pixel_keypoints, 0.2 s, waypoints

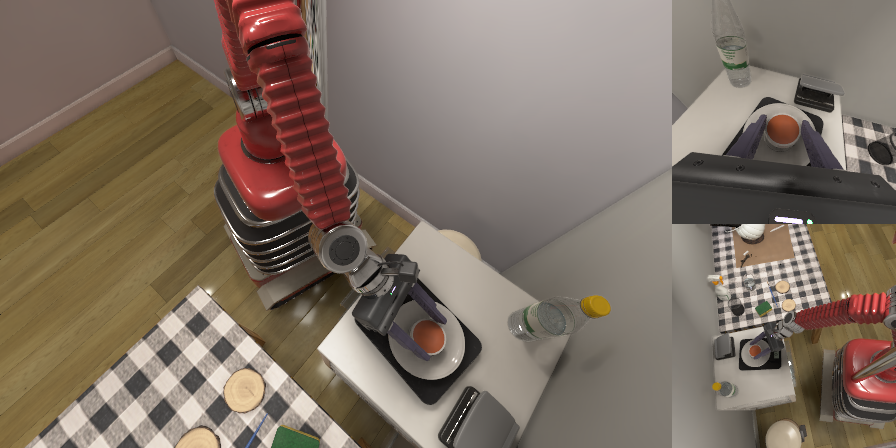R 176 208 582, 64 66 39, -54 75 -38, 64. Camera 685, 1 -44 -90

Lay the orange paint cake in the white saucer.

R557609504601635502584691506
